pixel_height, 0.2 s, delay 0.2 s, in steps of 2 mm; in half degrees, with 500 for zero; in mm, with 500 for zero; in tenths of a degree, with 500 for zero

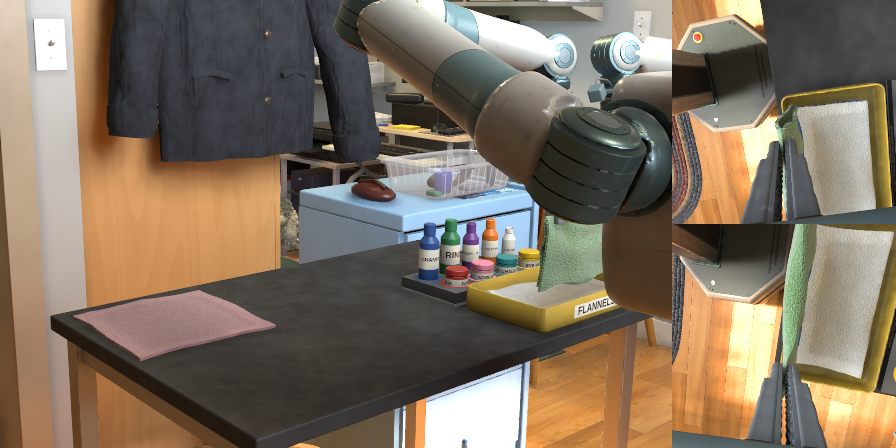R 513 321 1621, 9 99 -10, -64 14 76, 5. L 365 323 1495, 8 99 -11, -63 14 76, 5. Base. Camera 1274, 0 22 98, 100 -1 0

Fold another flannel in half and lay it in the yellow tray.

R625216461500500499499 L559233460500500499499 B500500500
